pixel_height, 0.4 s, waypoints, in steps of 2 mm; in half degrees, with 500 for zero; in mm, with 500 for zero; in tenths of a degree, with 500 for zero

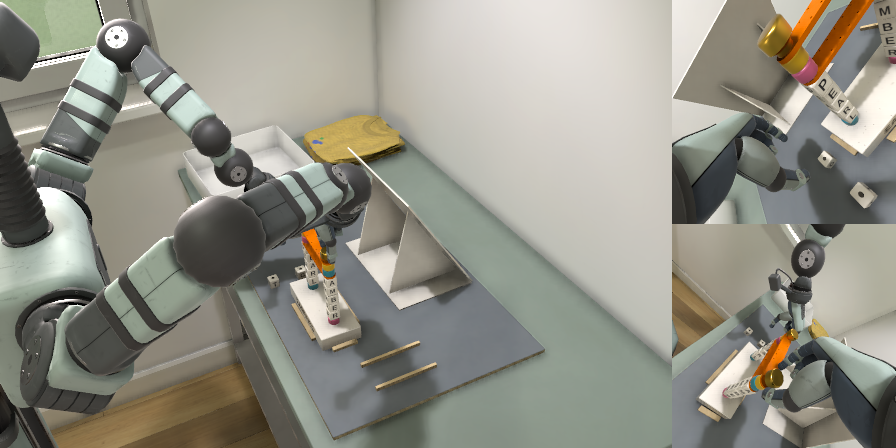R -62 667 859, 0 100 1, -30 -1 95, 19, tips 12 17 104, 13 61 105, 5 36 62, -8 34 55. L -132 769 1037, 0 100 1, -96 0 -27, 31, tips 13 -10 104, 13 -69 105, 6 -36 62, -8 -34 55. Base. Camera 1629, -4 58 81, 100 7 0

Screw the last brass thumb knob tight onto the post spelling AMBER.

R326249481500400500499t500501500i500500500m500500500r500500499 L296236430500500500499t500500500i500500500m500500500r500500500 B500500500
